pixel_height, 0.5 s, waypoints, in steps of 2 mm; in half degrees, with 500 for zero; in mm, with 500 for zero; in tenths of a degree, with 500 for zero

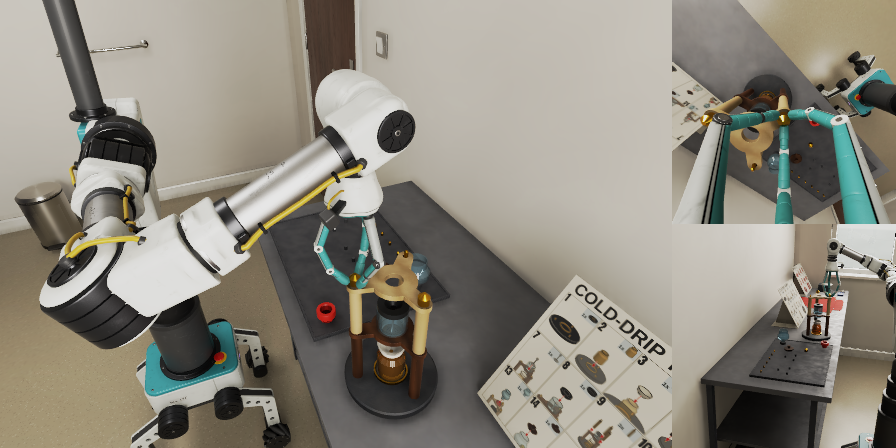R 8 453 493, -1 100 0, -57 -1 82, 15, tips 0 -14 198, 11 7 199, -12 7 199. Base. Camera 1497, -3 57 82, 100 5 0

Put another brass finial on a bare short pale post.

R353278521500500500504t500498500i502501500m499501500 B500500500
